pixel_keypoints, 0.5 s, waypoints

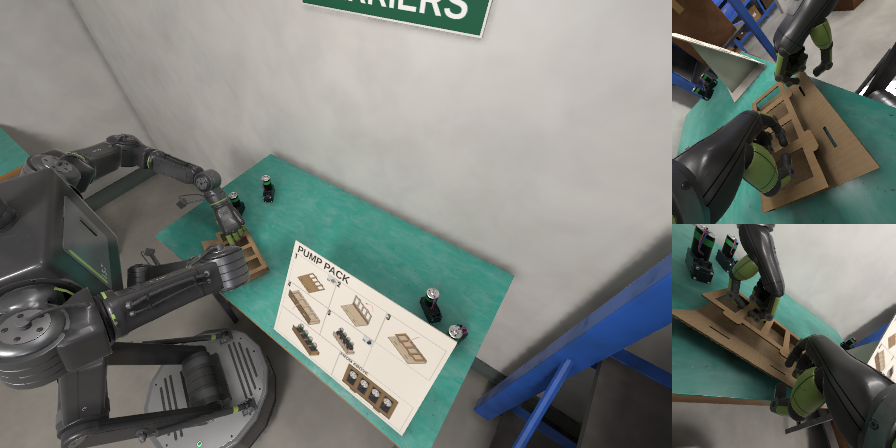R -377 170 996, 29 51 81, 81 -58 8, 16, tips 17 25 107, 17 69 108, 7 43 74, -10 41 66, -21 39 60. L -357 58 1091, 4 65 76, -57 -61 55, 2, tips 19 -34 106, 22 -59 108, 6 -44 66, -10 -42 59, -21 -40 54. Base. Camera 1675, -5 -65 -76

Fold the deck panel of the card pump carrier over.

R357555502376585501387572502t500500500i500501500m500500500r500500500l500500500 L387489501397522498399525504t501483491i500516490m500499498r500499498l500499499 B500500500
